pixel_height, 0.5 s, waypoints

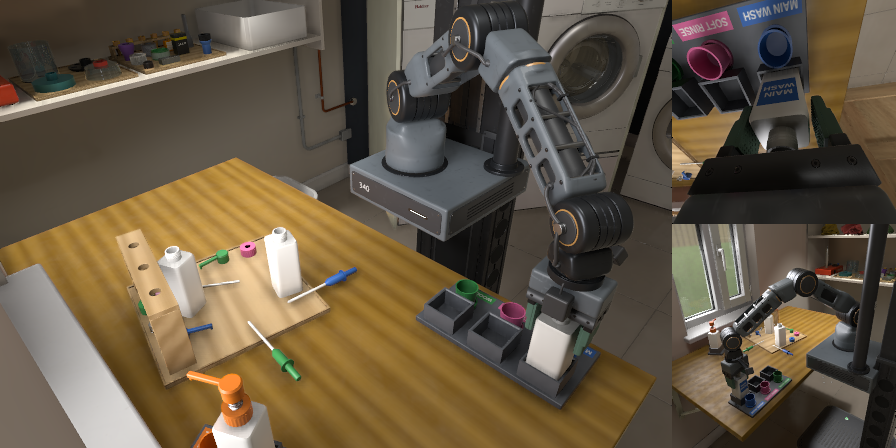R 301 530 497, 0 100 0, 69 0 -72, 62. Base. Camera 647, -3 55 84, 100 5 0

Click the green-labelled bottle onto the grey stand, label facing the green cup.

R562302168500500500500
